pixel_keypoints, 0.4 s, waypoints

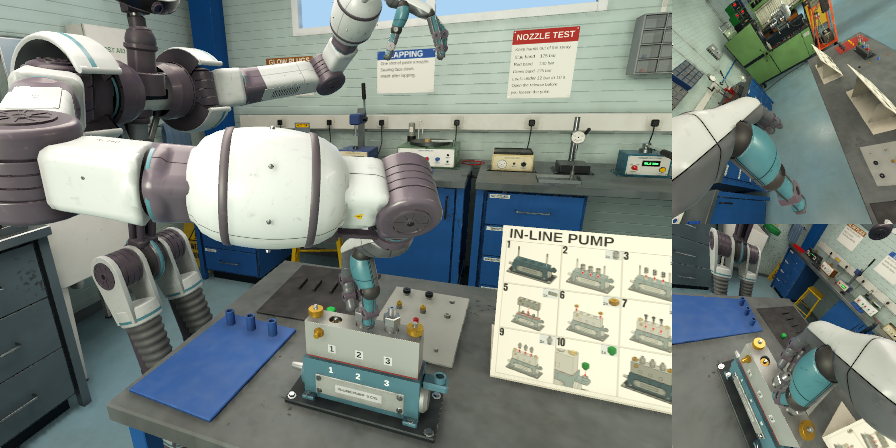R 45 142 675, 3 95 31, -24 -30 93, 35, tips 21 30 153, 33 85 155, 9 85 154. L 215 -468 1099, 2 95 32, -99 -1 10, 119, tips 21 14 152, 30 -130 154, 6 -130 154. Base. Camera 540, -3 -95 -32

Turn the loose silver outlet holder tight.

R525525498529635505522615491t500506500i500494500m500494500 L579171500 B500500500
